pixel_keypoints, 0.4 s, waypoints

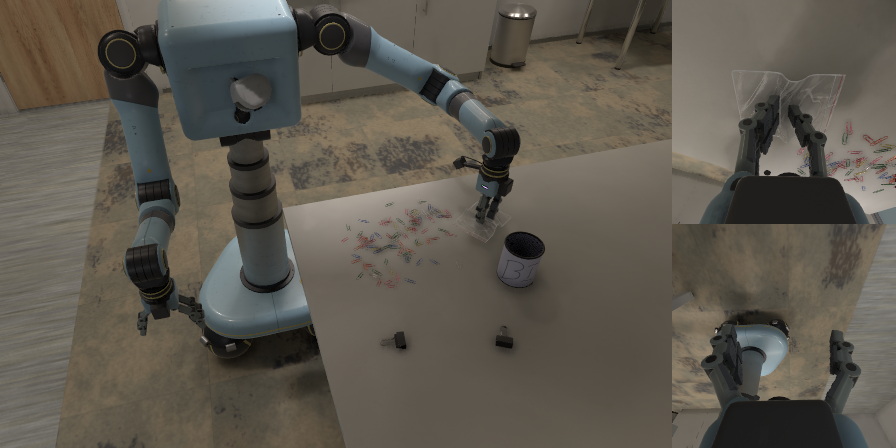R -368 232 1140, 0 68 73, -97 18 -17, 104. L 382 -17 1305, 2 74 68, -69 50 -53, 12. Camera 1614, -2 -74 -67

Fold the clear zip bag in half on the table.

R325605500 L654435502643493504647486500
